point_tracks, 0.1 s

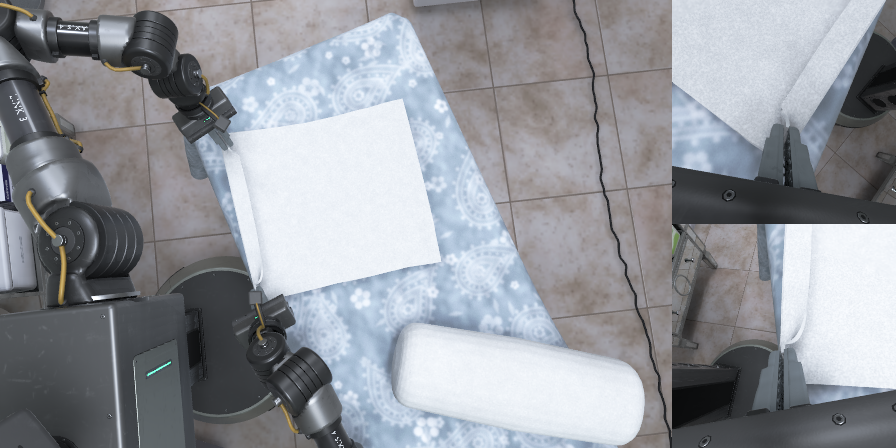R -163 147 1025, -26 -43 87, 89 -46 4, 3. L -238 -176 1054, 22 41 88, -82 57 -6, 4. Camera 1872, 0 -9 -100
0: (264.7, 328.5, 0.921)
1: (251.9, 295.8, 1.024)
2: (261.6, 290.7, 1.025)
10: (198.0, 106.4, 0.948)
11: (219.4, 144.3, 1.053)
12: (228.7, 138.0, 1.055)

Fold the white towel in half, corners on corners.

0: (260.7, 327.5, 0.946)
1: (247.9, 298.8, 1.051)
2: (256.0, 293.6, 1.052)
10: (195.1, 111.0, 0.975)
11: (215.6, 146.5, 1.082)
12: (223.4, 141.8, 1.083)
